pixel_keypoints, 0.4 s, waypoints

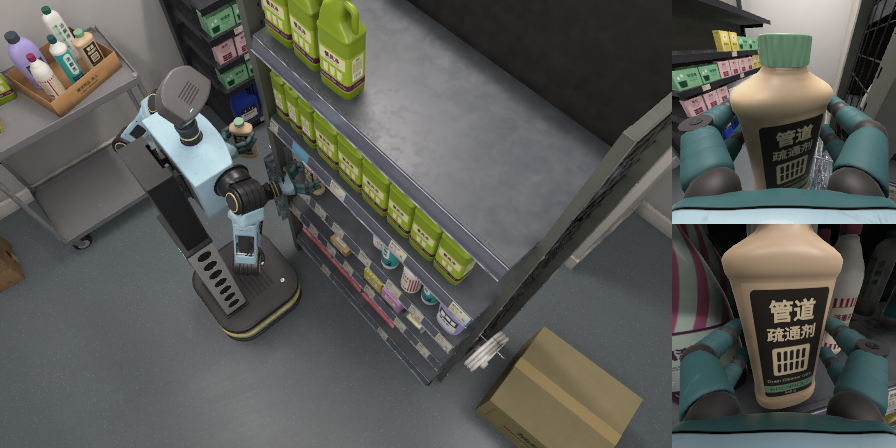R -91 -188 1874, 91 -38 18, 41 79 -45, 81, tips 19 -47 131, 19 49 131, -19 49 131, -19 -47 131. L -365 -357 1935, 51 -76 40, 86 44 -26, 79, tips 19 48 131, 19 -47 131, -19 -47 131, -19 47 131. Base. Camera 1655, -3 -48 -88

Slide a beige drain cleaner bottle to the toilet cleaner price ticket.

R446443501469409502481442499t500491500i500508500m500508500r500492500 L388395499415369500397357498t500473497i498539494m498539494r498463494 B500500500
